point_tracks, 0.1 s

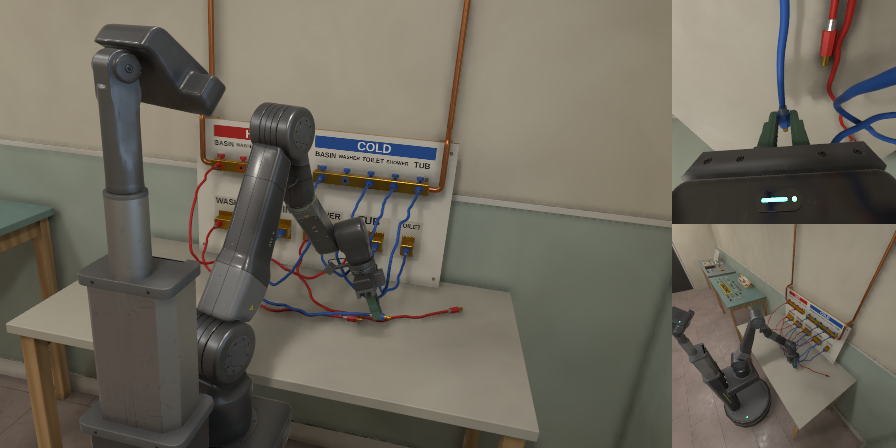R 106 230 1322, 29 92 26, 18 -32 93, 16. Base. Camera 1531, 6 -94 -34
0: (363.0, 270.3, 1.290)
1: (375.0, 315.1, 1.305)
2: (376.5, 308.3, 1.339)
base: (0.000, 0.000, 0.000)

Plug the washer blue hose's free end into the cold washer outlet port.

0: (359.2, 272.5, 1.261)
1: (372.0, 316.6, 1.284)
2: (372.7, 312.8, 1.303)
